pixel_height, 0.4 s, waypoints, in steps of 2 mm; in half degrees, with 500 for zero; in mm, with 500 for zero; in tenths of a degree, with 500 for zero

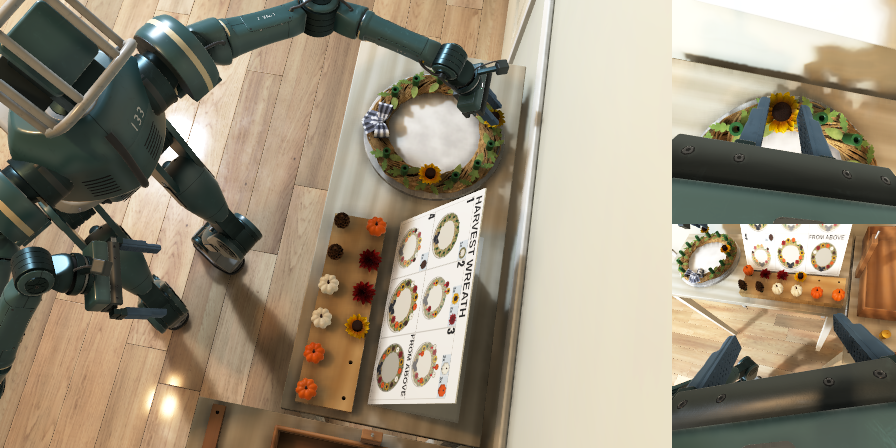R -341 1210 363, 75 65 12, 18 -3 -98, 110. L 338 1463 837, 59 80 -14, -23 0 -97, 34. Base. Camera 2336, -2 93 36, 100 2 0

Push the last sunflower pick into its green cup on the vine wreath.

R154279563 L475116457501506500514 B500500500
